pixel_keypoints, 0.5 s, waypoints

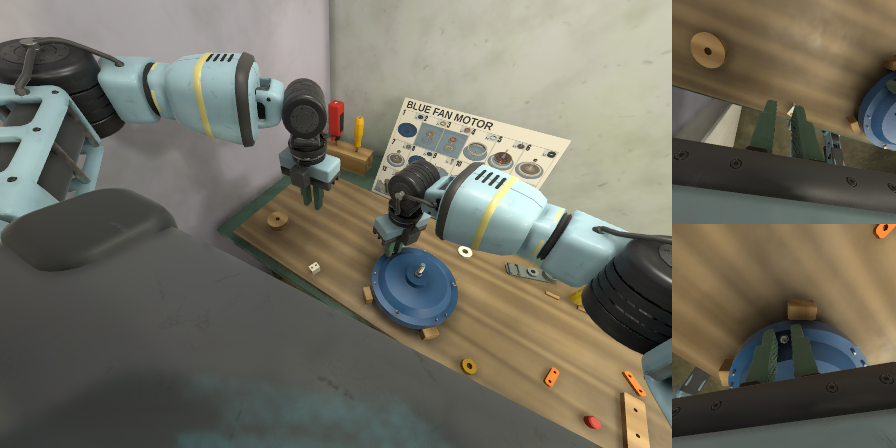R 141 62 596, 0 64 77, 91 -32 27, 17. L -52 -51 544, -1 64 77, 88 37 -30, 18. Base. Camera 574, 0 -64 -77

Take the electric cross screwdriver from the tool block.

R580465396559525414574518413 L472398500 B500500500
